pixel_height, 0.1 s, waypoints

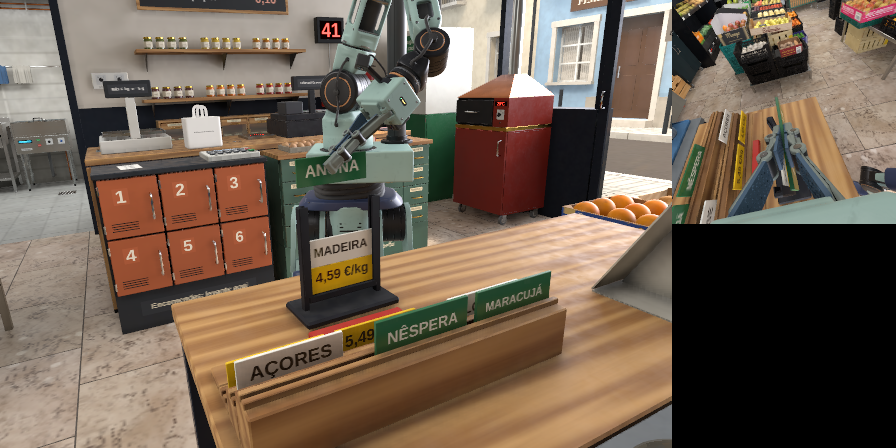R -9 125 801, -68 64 -36, -47 0 88, 4. Base. Camera 391, -1 29 96, 100 4 0

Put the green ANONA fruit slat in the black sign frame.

R334162265500500500496 B499500500
